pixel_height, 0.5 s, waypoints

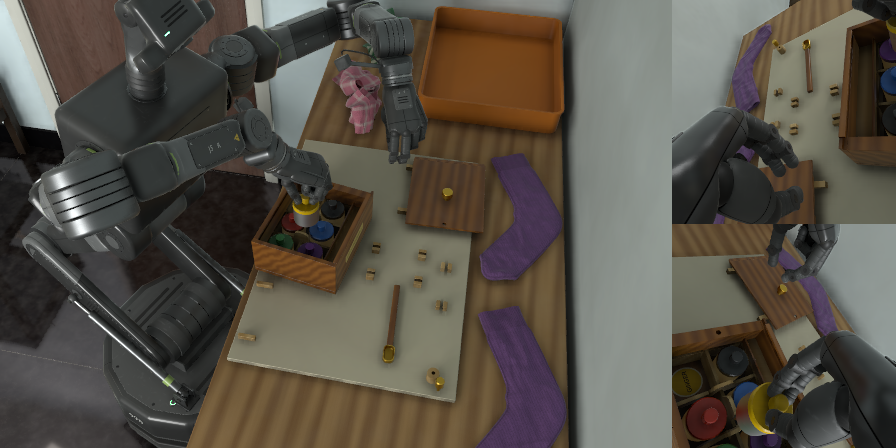R -58 904 872, -2 100 2, 96 1 30, 9, tips 15 33 124, 24 56 126, 6 58 125, -10 43 56, -22 42 51. L 115 912 1002, 0 100 0, -23 0 97, 16, tips 15 -32 124, 24 -63 125, 6 -62 125, -10 -40 66, -21 -39 59. Camera 1074, 0 75 66, 100 0 0

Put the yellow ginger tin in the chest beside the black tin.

R302165167502497500491t502514496i498492497m500494497r500499500l500500500 L393151163500500500501t500499500i500499500m500500500r500500499l500500500
